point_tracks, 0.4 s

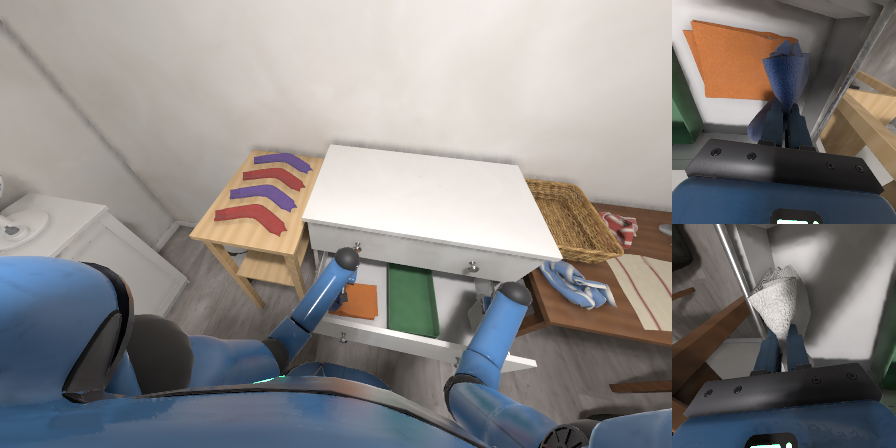R 559 325 805, 26 56 79, -94 -2 33, 14. L 12 221 851, -9 52 85, -98 -21 2, 11. Base. Head 11 52. Camera 965, 0 -62 -78
0: (501.2, 304.2, 0.711)
1: (496.1, 314.0, 0.800)
2: (485.0, 312.6, 0.811)
10: (341.9, 270.6, 0.749)
11: (334.1, 280.3, 0.851)
12: (342.1, 282.1, 0.850)
base: (0.000, 0.000, 0.000)
head: (0.200, 0.900)

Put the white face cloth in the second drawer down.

0: (489.1, 305.2, 0.731)
1: (484.8, 314.5, 0.820)
2: (476.0, 313.4, 0.830)
10: (353.0, 276.0, 0.762)
11: (344.0, 284.9, 0.864)
12: (350.6, 286.4, 0.864)
